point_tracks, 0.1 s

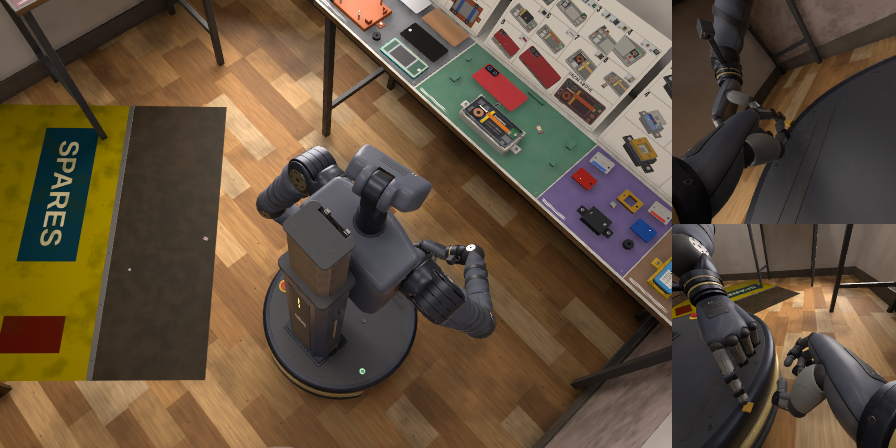R 268 134 1992, -61 58 53, -53 -80 27, 10, tips 17 29 106, 18 64 108, 7 43 75, -10 40 66, -21 39 60. L 192 186 1987, 16 42 89, -99 4 16, 0, tips 32 -78 94, 29 -110 122, 5 -40 64, -10 -38 58, -22 -38 55. Base. Camera 2164, 4 -40 -92
0: (435.9, 241.9, 1.927)
1: (414.1, 264.9, 1.988)
2: (409.2, 257.8, 1.996)
3: (0.017, 0.029, 0.106)
4: (0.018, 0.064, 0.108)
5: (0.007, 0.043, 0.075)
6: (-0.010, 0.040, 0.066)
7: (-0.021, 0.039, 0.060)
10: (387.4, 264.1, 1.880)
11: (387.3, 276.5, 1.988)
12: (393.0, 276.3, 1.985)
13: (0.032, -0.078, 0.094)
14: (0.029, -0.110, 0.122)
15: (0.005, -0.040, 0.064)
16: (-0.010, -0.038, 0.058)
17: (-0.022, -0.038, 0.055)
base: (0.000, 0.000, 0.000)

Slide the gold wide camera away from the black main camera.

0: (435.8, 242.0, 1.927)
1: (414.0, 265.0, 1.988)
2: (409.1, 257.8, 1.996)
4: (0.018, 0.065, 0.108)
7: (-0.021, 0.039, 0.059)
10: (387.3, 264.2, 1.880)
11: (387.3, 276.4, 1.989)
12: (393.0, 276.3, 1.985)
13: (0.033, -0.078, 0.094)
